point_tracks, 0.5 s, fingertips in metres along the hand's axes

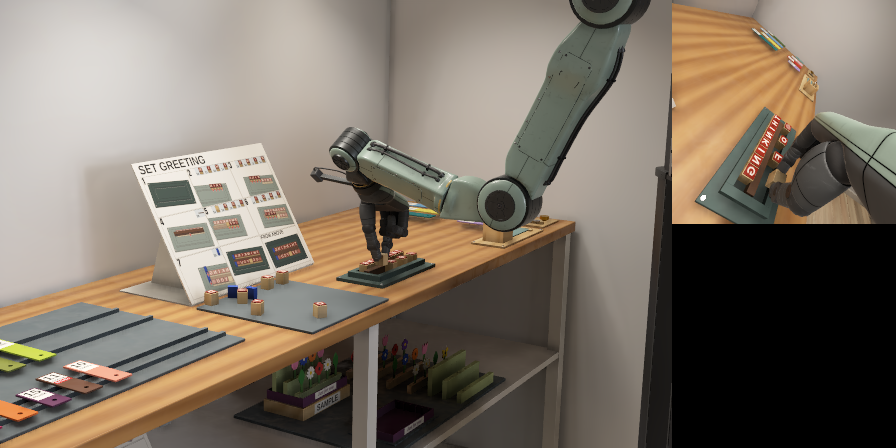R 97 57 2221, 4 98 17, 59 -16 79, 5, tips 20 38 148, 22 72 150, 8 53 79, -13 50 69. Base. Camera 1419, 1 -98 -20
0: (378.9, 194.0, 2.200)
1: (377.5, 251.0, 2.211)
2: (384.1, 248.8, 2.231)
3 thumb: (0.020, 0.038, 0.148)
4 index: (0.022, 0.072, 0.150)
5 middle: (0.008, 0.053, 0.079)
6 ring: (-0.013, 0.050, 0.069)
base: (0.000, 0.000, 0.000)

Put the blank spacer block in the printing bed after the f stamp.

0: (370.4, 201.1, 2.217)
1: (376.4, 257.5, 2.220)
2: (381.7, 255.7, 2.236)
3 thumb: (0.021, 0.044, 0.146)
4 index: (0.022, 0.068, 0.149)
5 middle: (0.008, 0.054, 0.078)
6 ring: (-0.013, 0.051, 0.069)
base: (0.000, 0.000, -0.001)
